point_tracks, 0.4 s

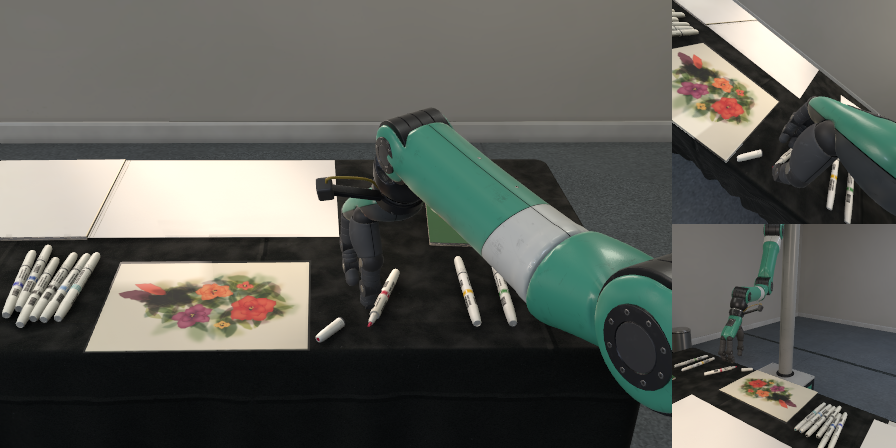R 37 81 1003, -3 92 40, -18 -40 90, 40, tips 21 28 153, 30 88 155, 6 88 155. Camera 1388, 0 -86 -51
0: (365.9, 200.5, 0.955)
1: (367.0, 292.9, 0.976)
2: (357.5, 272.2, 1.030)
3: (0.021, 0.028, 0.153)
4: (0.030, 0.088, 0.155)
5: (0.006, 0.088, 0.155)

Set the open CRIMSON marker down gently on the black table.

0: (355.8, 190.3, 0.965)
1: (370.1, 277.9, 0.998)
2: (342.4, 260.9, 1.041)
4: (0.030, 0.089, 0.155)
5: (0.007, 0.089, 0.155)
